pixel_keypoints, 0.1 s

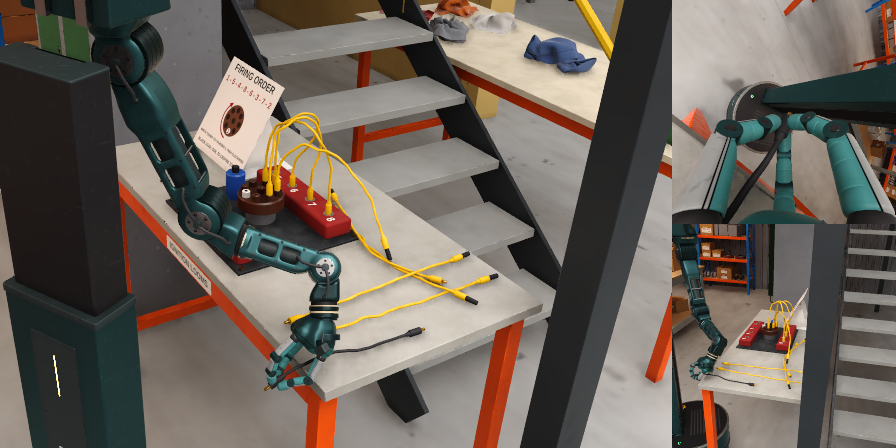R -117 313 1644, -63 77 5, -74 -62 25, 10, tips 0 -13 151, 12 7 151, -12 7 151. Base. Camera 1952, 6 -87 -50

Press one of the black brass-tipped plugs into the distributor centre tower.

R477638503448716503434699504t500523485i471483477m529483477 B500500500
